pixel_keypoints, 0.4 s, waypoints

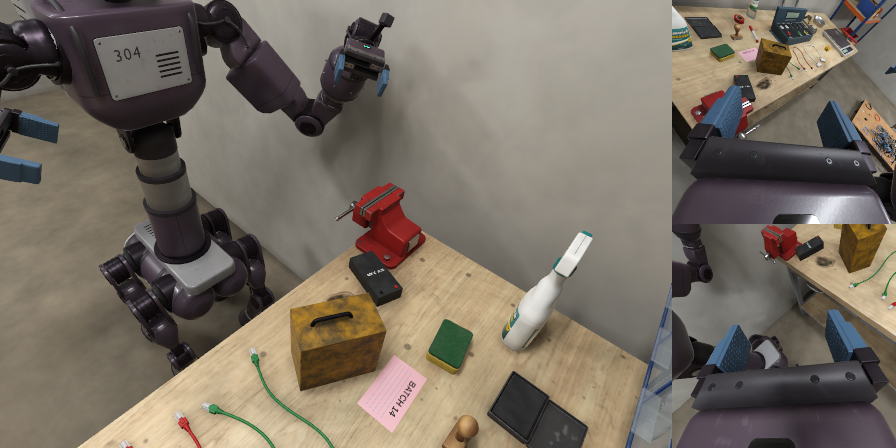R -477 -118 592, 83 19 52, 22 75 -62, 94. L 57 -330 840, -9 85 -52, -95 -23 -21, 94. Camera 683, 7 -75 -66

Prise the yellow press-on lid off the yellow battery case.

R126359513223364508201428506 L527238493508278499539293487
